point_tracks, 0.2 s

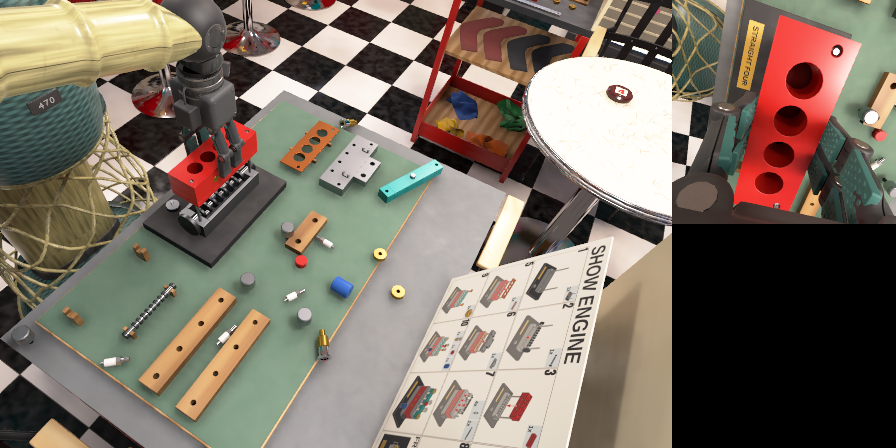R -209 -120 768, -9 59 80, 86 46 -24, 56. Base. Camera 724, 10 -59 -80
0: (203.1, 95.6, 0.672)
1: (195.7, 143.9, 0.777)
2: (230.8, 162.4, 0.759)
base: (0.000, 0.000, 0.000)

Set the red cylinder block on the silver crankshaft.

0: (205.6, 110.2, 0.694)
1: (200.2, 156.3, 0.798)
2: (229.9, 172.3, 0.782)
